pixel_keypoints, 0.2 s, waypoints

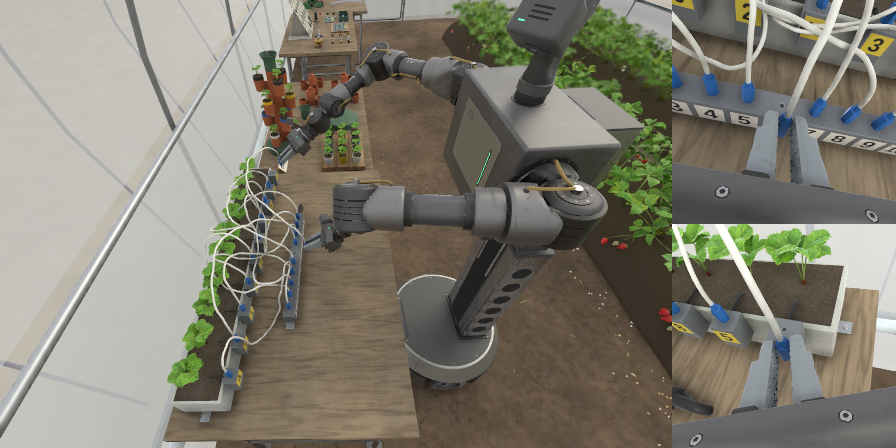R -215 -258 1222, -72 66 22, -43 -67 61, 12. L -91 67 1009, -79 40 45, 0 -75 66, 12. Base. Camera 884, -4 -66 -75

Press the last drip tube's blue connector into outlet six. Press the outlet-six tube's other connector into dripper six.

R465371499445406502444401496 L500508500472525496471533504 B500500500
